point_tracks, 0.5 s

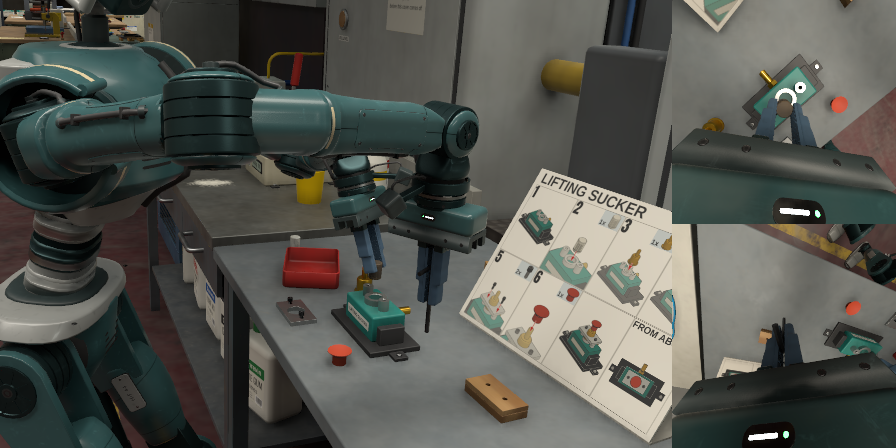R 119 87 896, -5 95 32, -81 -23 55, 4. L 64 65 1182, 23 96 13, -53 24 -82, 20. Base. Camera 547, 5 -95 -31
0: (437.9, 201.1, 0.857)
1: (437.7, 294.6, 0.889)
2: (420.8, 289.2, 0.903)
10: (356.7, 192.4, 1.167)
11: (367.3, 265.7, 1.166)
12: (379.0, 258.9, 1.199)
base: (0.000, 0.000, 0.000)

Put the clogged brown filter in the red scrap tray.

0: (437.7, 200.6, 0.858)
1: (436.0, 293.6, 0.891)
2: (422.1, 289.2, 0.902)
10: (329.3, 174.0, 1.288)
11: (335.3, 240.1, 1.289)
12: (343.8, 238.1, 1.302)
